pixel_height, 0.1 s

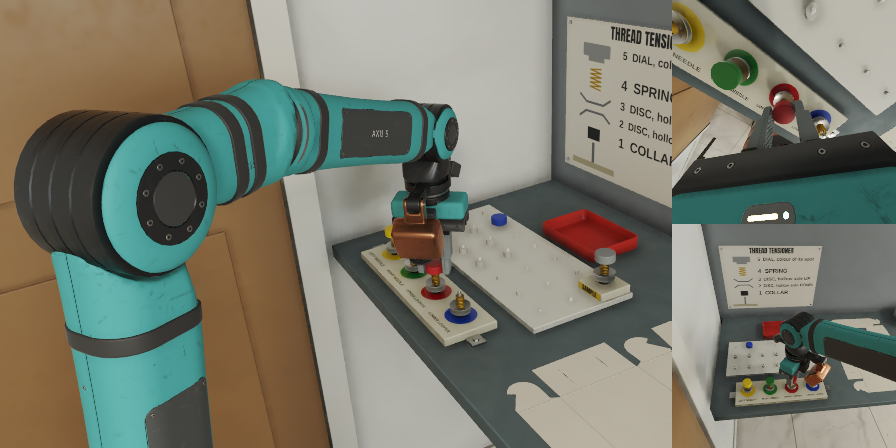R 86 535 920, 0 100 0, 94 0 -34, 29. Camera 600, -6 43 90, 99 14 0

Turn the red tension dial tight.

R434264065500501500494
